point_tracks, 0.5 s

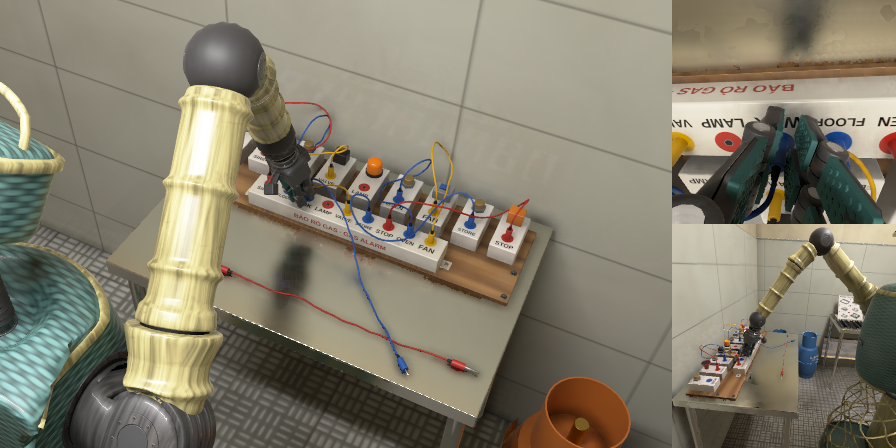R -78 -69 1812, 21 49 85, -69 -54 48, 13. Base. Camera 2198, 4 -69 -72
0: (286.8, 163.1, 1.710)
1: (305.3, 196.1, 1.804)
2: (295.6, 188.5, 1.820)
base: (0.000, 0.000, 0.000)

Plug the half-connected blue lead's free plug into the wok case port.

0: (285.8, 160.6, 1.702)
1: (305.9, 195.1, 1.793)
2: (293.2, 185.1, 1.814)
